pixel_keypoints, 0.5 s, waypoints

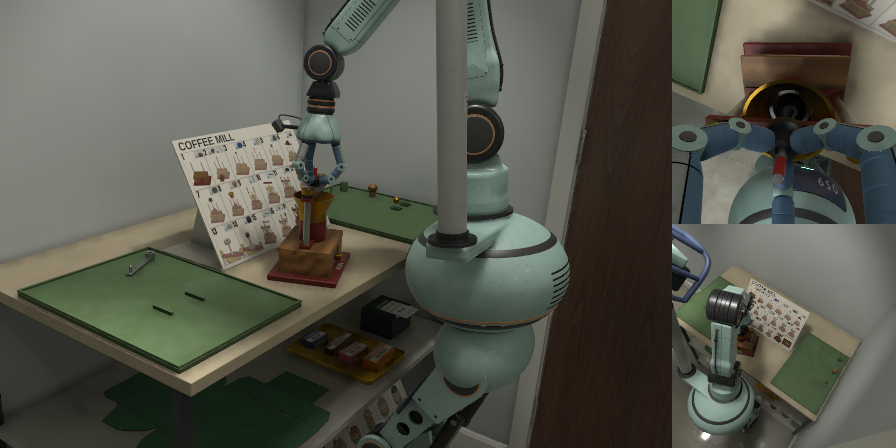R -46 -87 1409, -9 97 21, 64 -11 76, 16, tips 0 -17 132, 13 7 132, -14 7 132. Base. Camera 563, 6 -95 -32

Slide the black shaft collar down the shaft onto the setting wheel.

R482355500470440496485437504t500493500i508505500m494504500 B500500500
